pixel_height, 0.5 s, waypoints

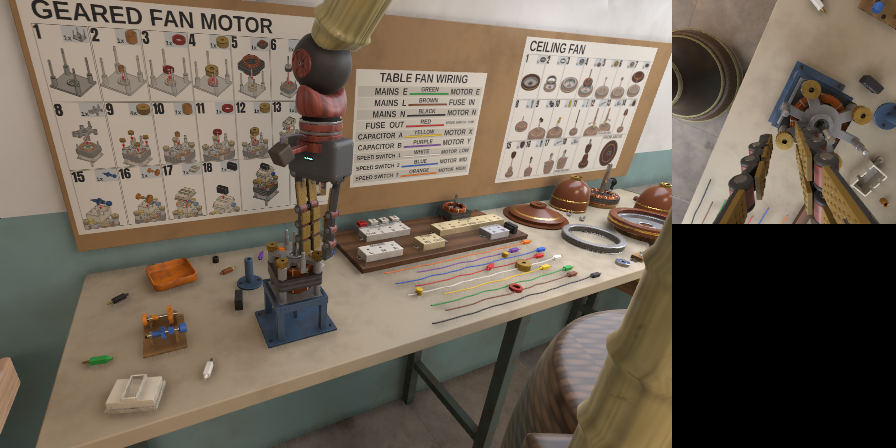R -19 284 553, 0 100 0, -80 0 60, 25. Camera 459, 2 41 91, 100 -4 0

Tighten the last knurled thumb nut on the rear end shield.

R317245171500470500487
